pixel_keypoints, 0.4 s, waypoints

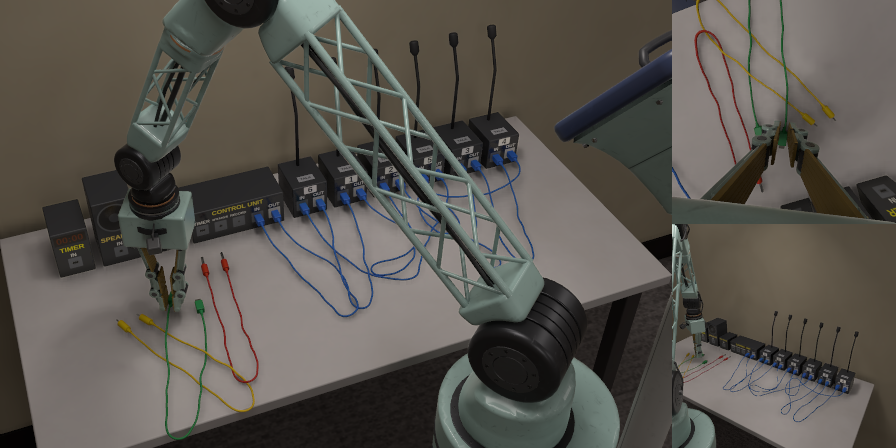R -325 144 1771, -1 76 65, -100 -5 5, 14. Base. Camera 1317, 0 -76 -65

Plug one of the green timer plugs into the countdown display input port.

R247512521263577521253580518 B500500500
